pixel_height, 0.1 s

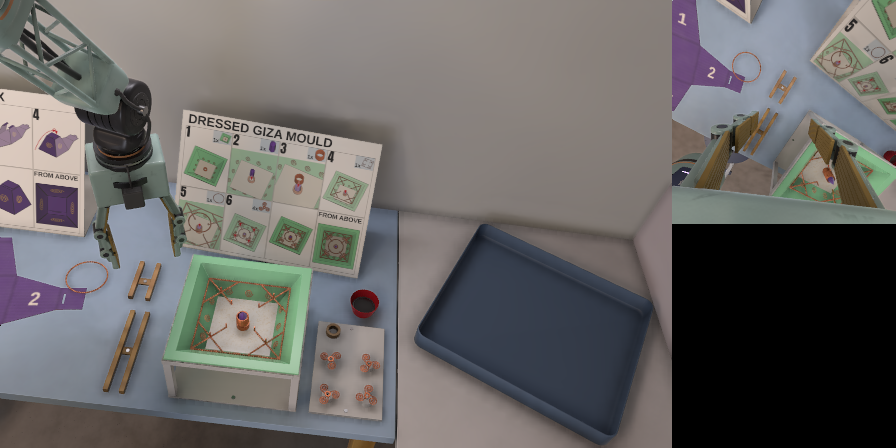R -266 952 775, 2 100 -2, 94 -2 33, 100. Camera 1126, 7 73 67, 99 -10 0

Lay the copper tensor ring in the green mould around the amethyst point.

R121244159501514502499
